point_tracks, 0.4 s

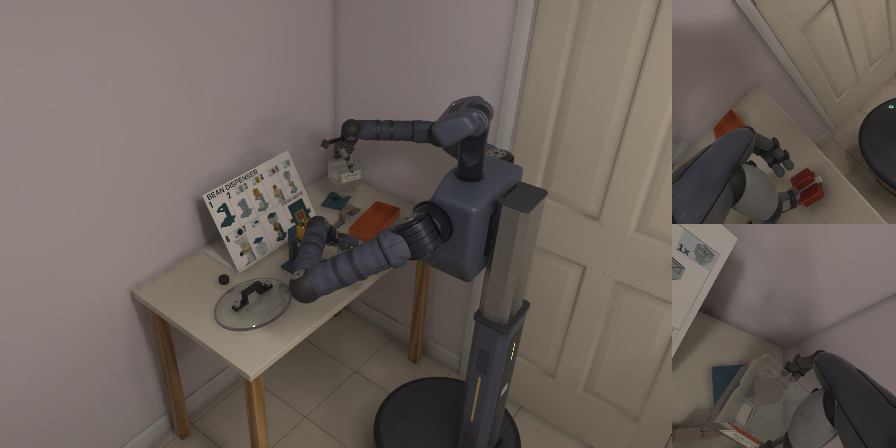R 35 -230 2461, 19 76 62, -40 -52 75, 85, tips 15 -4 124, 24 95 125, 6 96 125, -10 43 56, -22 42 51. L 41 131 2189, 4 81 59, -77 40 -49, 20, tips 15 -29 124, 24 -65 125, 6 -64 125, -10 -40 66, -21 -39 59. Base. Camera 1441, 0 -82 -57
0: (338.4, 135.9, 2.387)
1: (350.1, 168.7, 2.422)
2: (338.7, 156.4, 2.501)
3: (0.015, -0.004, 0.124)
4: (0.024, 0.095, 0.125)
5: (0.006, 0.096, 0.125)
6: (-0.010, 0.043, 0.056)
7: (-0.022, 0.042, 0.051)
10: (346.0, 233.6, 2.118)
11: (342.6, 264.4, 2.179)
12: (351.7, 259.2, 2.199)
13: (0.015, -0.029, 0.124)
14: (0.024, -0.065, 0.125)
15: (0.006, -0.064, 0.125)
16: (-0.010, -0.040, 0.066)
17: (-0.021, -0.039, 0.059)
base: (0.000, 0.000, 0.000)

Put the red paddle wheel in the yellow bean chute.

0: (338.4, 135.7, 2.386)
1: (349.3, 167.6, 2.427)
2: (339.5, 157.1, 2.495)
3: (0.016, 0.021, 0.125)
4: (0.023, 0.080, 0.126)
5: (0.006, 0.085, 0.125)
10: (346.5, 240.4, 2.133)
11: (344.7, 269.7, 2.199)
12: (350.5, 266.3, 2.212)
13: (0.015, -0.038, 0.125)
14: (0.024, -0.058, 0.125)
15: (0.006, -0.056, 0.125)
16: (-0.010, -0.040, 0.065)
